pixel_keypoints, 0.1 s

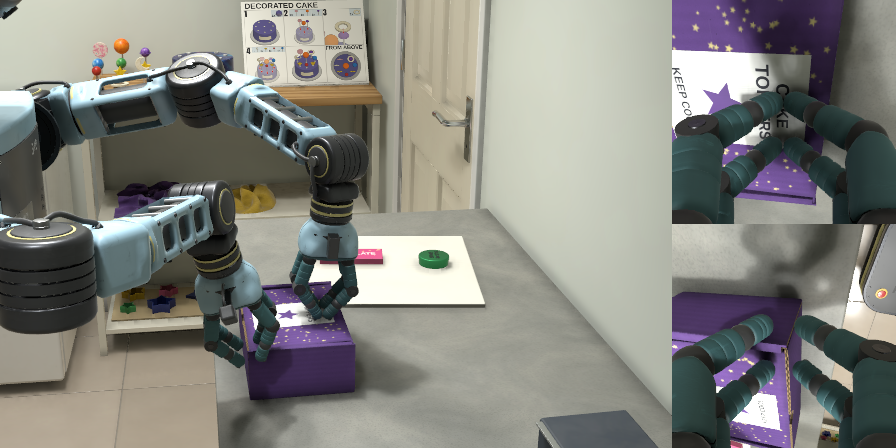R -118 164 1299, 21 83 52, -97 26 -2, 14, tips 19 -15 131, 19 15 131, -19 14 131, -19 -15 131. L -21 118 1402, -10 94 33, 98 4 18, 0, tips 19 7 130, 19 -9 130, -19 -9 130, -19 7 130. Base. Camera 679, 0 -94 -34

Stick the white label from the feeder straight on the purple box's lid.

R389580501423682501402691501t500500500i500499500m500500500r500500500 L493505501493621501477620500t500502501i500499500m500500500r500502501 B500500500
